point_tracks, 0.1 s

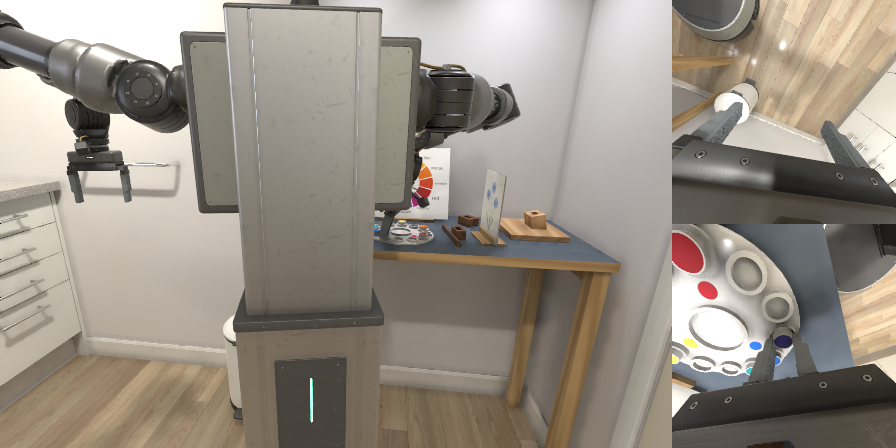R 147 24 1052, -24 89 38, -41 26 -88, 25. L -613 -69 913, 0 96 28, -100 2 -9, 110. Base. Camera 1170, 0 -96 -28
0: (395.7, 194.2, 1.007)
1: (385.6, 228.8, 1.072)
2: (381.4, 232.9, 1.032)
10: (93.8, 150.3, 0.879)
11: (76.4, 197.0, 0.907)
12: (128.4, 196.3, 0.919)
base: (0.000, 0.000, 0.000)

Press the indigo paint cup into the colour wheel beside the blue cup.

0: (395.7, 193.6, 1.006)
1: (386.2, 227.7, 1.077)
2: (380.8, 232.9, 1.026)
10: (93.5, 150.5, 0.879)
11: (76.2, 197.2, 0.907)
12: (128.2, 196.5, 0.918)
